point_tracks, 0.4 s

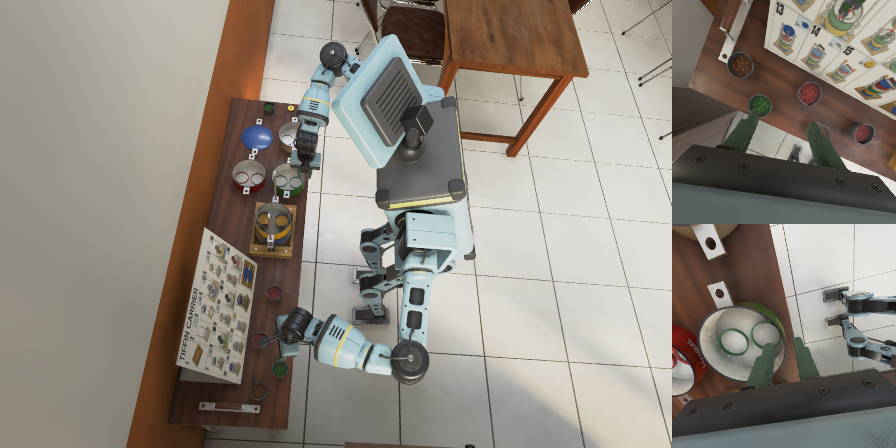R -122 -193 1815, -10 46 88, 99 9 6, 28. L -175 371 1419, -35 48 80, -19 -88 44, 67. Base. Camera 1586, 10 -47 -88
0: (305.1, 155.6, 1.709)
1: (297.7, 173.2, 1.813)
2: (309.9, 174.4, 1.816)
10: (288.1, 333.0, 1.322)
11: (275.8, 330.6, 1.438)
12: (279.7, 358.7, 1.399)
base: (0.000, 0.000, 0.000)

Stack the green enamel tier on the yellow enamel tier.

0: (305.1, 155.6, 1.709)
1: (297.7, 173.2, 1.813)
2: (310.0, 174.4, 1.816)
10: (288.3, 351.0, 1.321)
11: (275.6, 347.4, 1.436)
12: (280.3, 375.9, 1.398)
